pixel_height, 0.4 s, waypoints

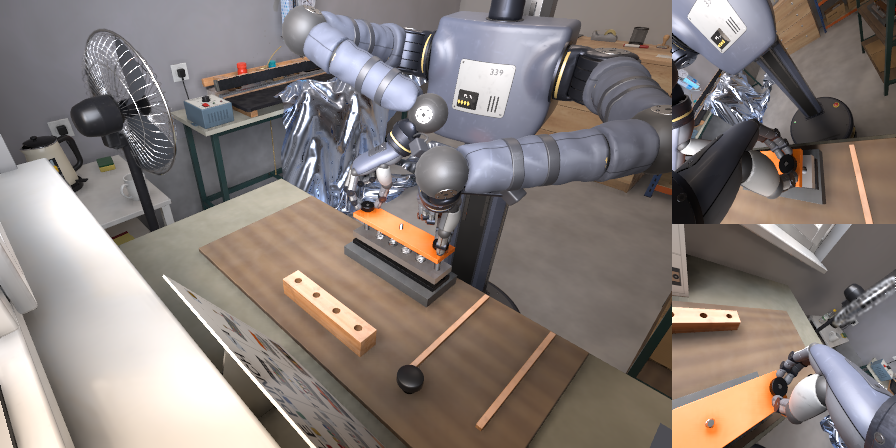R 64 458 744, -1 100 0, -99 0 12, 23, tips 13 27 124, 24 67 125, 6 65 125, -10 43 56, -22 42 51. L 193 459 605, 0 100 1, -32 1 -95, 24, tips 16 -26 125, 24 -64 125, 7 -66 126, -10 -43 56, -22 -42 51. Base. Camera 596, -1 57 82, 100 1 0

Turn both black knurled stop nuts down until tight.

R367202137501446499508t500496500i500504500m500505500r500500500l501500500 L441241137499446500511t500505500i500495500m500493500r500501502l500500500 B500500500
